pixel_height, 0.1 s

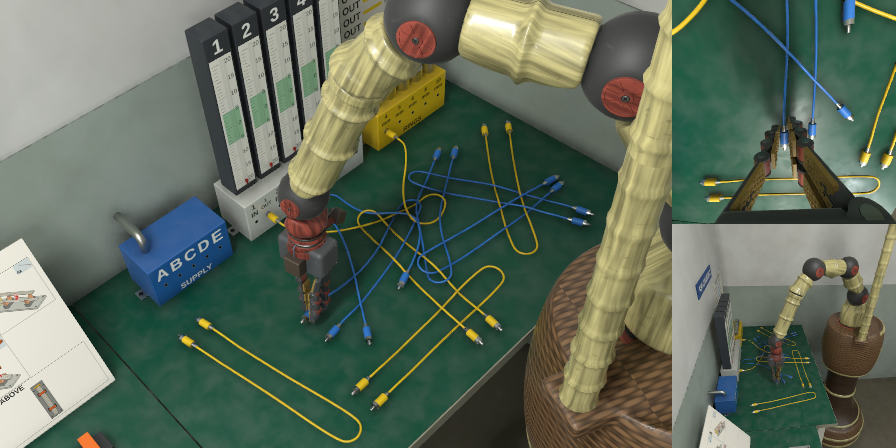R -115 1144 844, -3 100 -4, 82 1 -58, 12. Base. Camera 1186, -5 74 67, 100 6 0

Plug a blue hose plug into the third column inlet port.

R311285078500511500488 B500500500
